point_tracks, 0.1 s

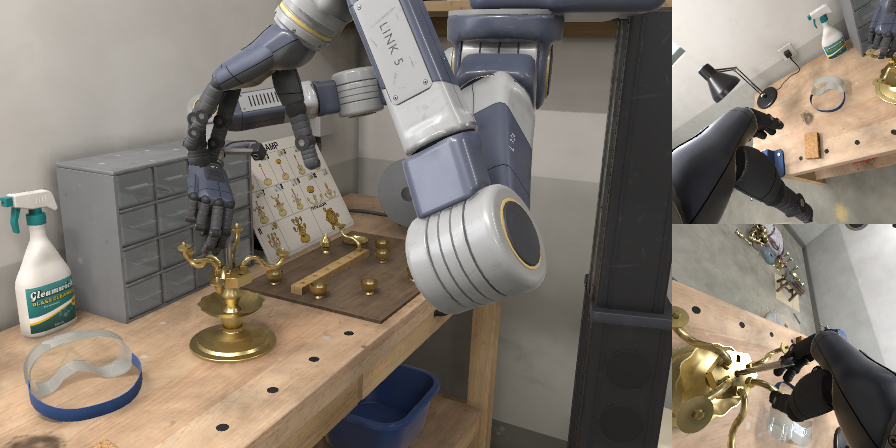R -217 35 1118, -23 96 12, 46 22 -86, 18, tips 15 31 124, 24 63 125, 6 63 126, -10 41 65, -22 40 58. L -83 -73 701, 0 96 28, 96 8 -27, 96, tips 15 12 123, 21 -106 124, 4 -106 125, -13 -107 122, -28 -104 102. Base. Camera 536, 0 -96 -28
0: (222.7, 174.9, 1.103)
1: (204.5, 240.8, 1.134)
2: (211.0, 246.2, 1.102)
3: (0.015, 0.031, 0.124)
4: (0.024, 0.063, 0.125)
5: (0.006, 0.063, 0.126)
6: (-0.010, 0.041, 0.065)
7: (-0.022, 0.040, 0.058)
10: (253.9, 37.7, 0.667)
11: (309.3, 157.2, 0.685)
12: (208.5, 151.8, 0.716)
13: (0.015, 0.012, 0.123)
14: (0.021, -0.106, 0.124)
15: (0.004, -0.106, 0.125)
16: (-0.013, -0.107, 0.122)
17: (-0.028, -0.104, 0.102)
base: (0.000, 0.000, 0.000)

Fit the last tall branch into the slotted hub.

0: (221.9, 171.7, 1.105)
1: (203.7, 237.0, 1.139)
2: (209.8, 243.0, 1.103)
3: (0.015, 0.030, 0.124)
4: (0.024, 0.065, 0.125)
5: (0.006, 0.065, 0.126)
6: (-0.010, 0.041, 0.066)
7: (-0.021, 0.040, 0.058)
10: (254.3, 37.6, 0.668)
11: (309.5, 157.1, 0.685)
12: (208.8, 151.6, 0.717)
